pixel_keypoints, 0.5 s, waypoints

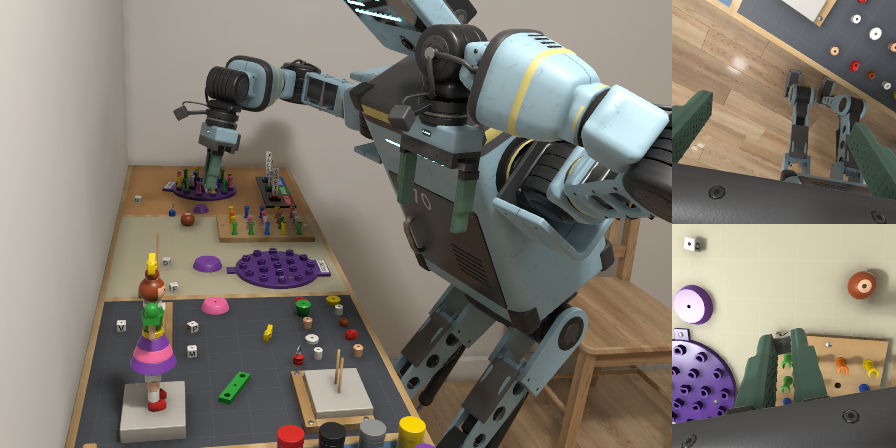R -270 -89 1452, -21 96 15, -46 -24 86, 13. L 129 -21 928, -8 93 35, -50 -34 79, 110. Base. Camera 576, 8 -93 -35

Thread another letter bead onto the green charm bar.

R408335570398412575395409571 L605346500
